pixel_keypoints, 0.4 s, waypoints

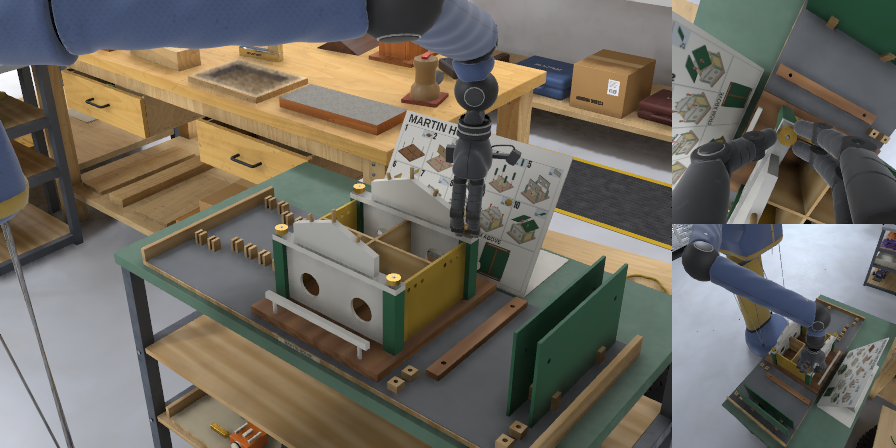R 256 -4 1582, 3 88 48, -32 46 -83, 20, tips 0 -21 175, 15 22 177, -15 23 178. Base. Camera 968, -3 -87 -49

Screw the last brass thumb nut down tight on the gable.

R634410500628488499634500501t500502501i500503501m500495500 B500500500
